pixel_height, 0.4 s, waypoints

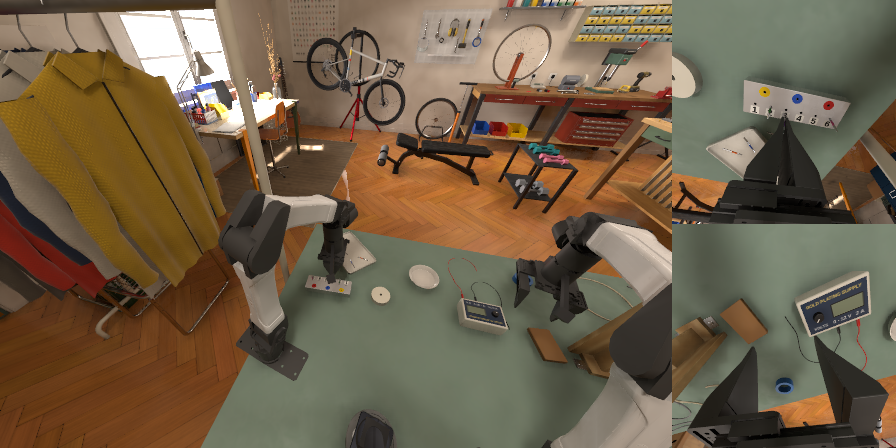R 506 537 292, 0 100 3, -88 -2 47, 75. L -10 593 442, 4 100 3, -98 3 18, 2. Camera 655, 0 65 76, 100 0 0

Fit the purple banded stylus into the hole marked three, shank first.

R534310118 L331276056498504501498
